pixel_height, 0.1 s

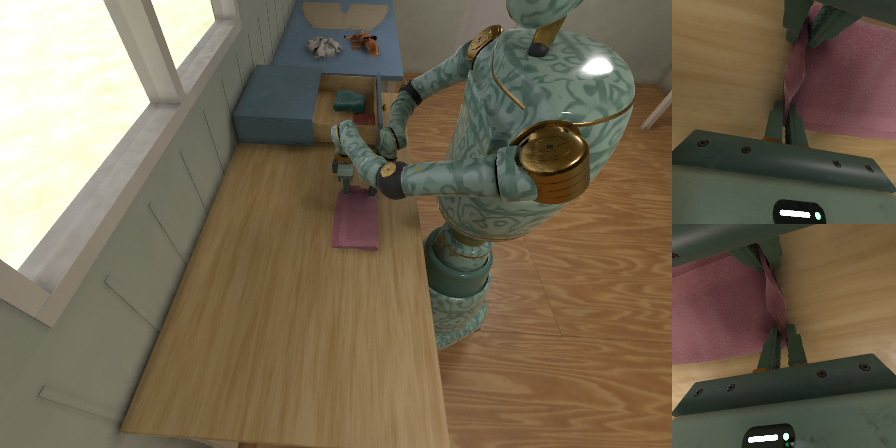R 140 795 801, -21 97 -10, 8 12 99, 11. L 52 795 809, 6 99 -11, -9 -11 -99, 6. Base. Camera 813, 1 77 63, 100 -2 0

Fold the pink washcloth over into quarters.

R371191016500500500495 L345190015500499500497 B500500500
